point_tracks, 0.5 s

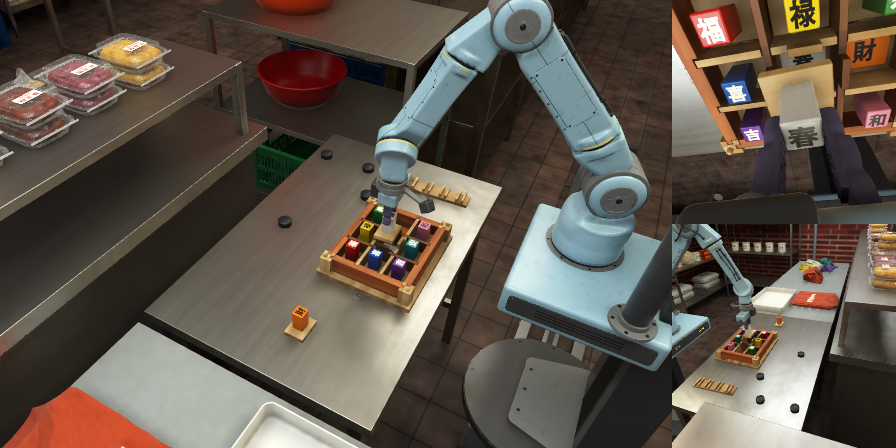R 118 -13 1227, -4 75 66, 44 -58 68, 25. Camera 938, 3 -75 -66
0: (392.2, 174.9, 1.148)
1: (382.9, 223.2, 1.212)
2: (390.3, 211.9, 1.242)

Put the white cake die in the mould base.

0: (393.8, 175.2, 1.161)
1: (385.1, 221.7, 1.229)
2: (391.5, 213.3, 1.252)
